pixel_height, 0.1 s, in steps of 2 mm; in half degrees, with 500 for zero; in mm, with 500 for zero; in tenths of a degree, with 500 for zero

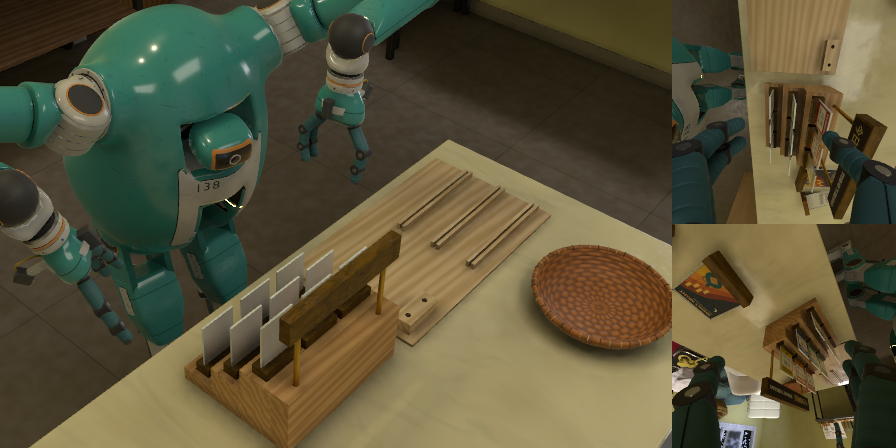R -271 931 930, 46 88 14, -31 1 95, 126, tips 0 -75 146, 12 74 147, -12 74 147. L 40 914 1260, -8 99 -9, 77 0 -64, 84, tips 0 51 146, 12 -50 146, -12 -50 147. Base. Camera 2025, 3 64 77, 100 -5 0

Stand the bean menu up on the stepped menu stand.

R115297547500500500500t500500500i500500500m500500500 L329145560499500502501t500500500i500500500m500500500
